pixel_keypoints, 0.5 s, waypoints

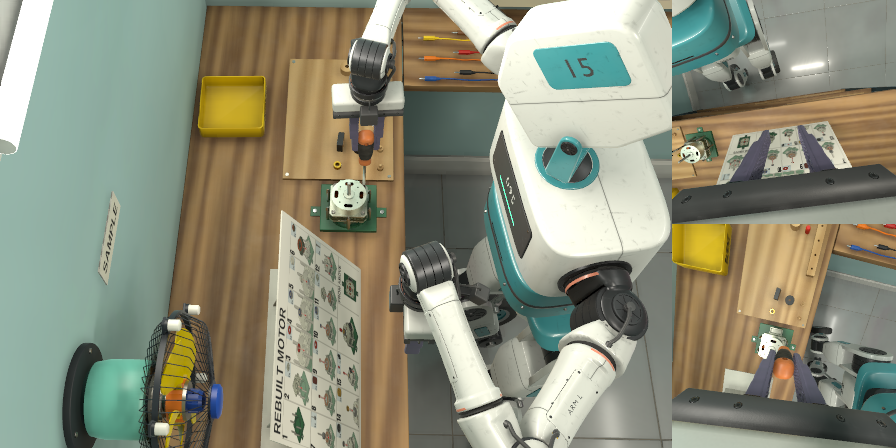R 59 -162 1614, 1 46 89, 100 -5 2, 31. L 127 179 1366, 0 46 89, -2 89 -46, 51. Base. Camera 1578, -1 -46 -89

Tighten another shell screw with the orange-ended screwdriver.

R530321497518379495538370498 L580618500 B500500500
